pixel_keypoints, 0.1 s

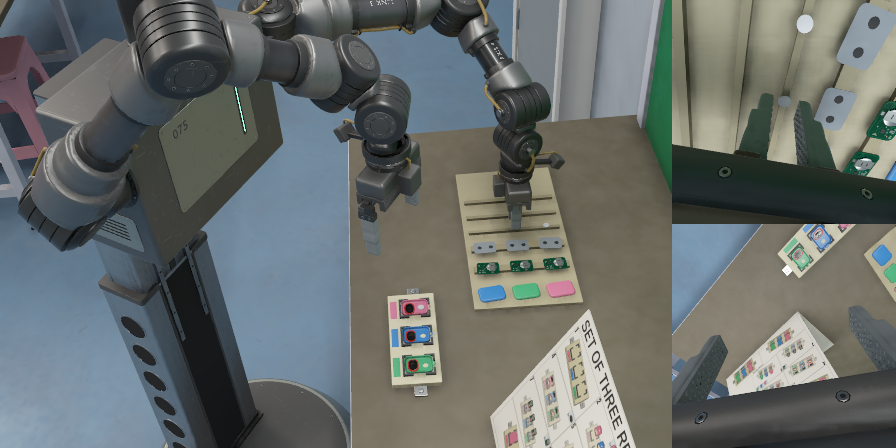R 87 -4 1358, 11 73 68, 52 -62 59, 110. L 373 -11 1876, 11 73 68, -1 68 -73, 21. Camera 1349, -11 -73 -68

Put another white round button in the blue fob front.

R550403500535536500576456500 L677431504677506503674486503
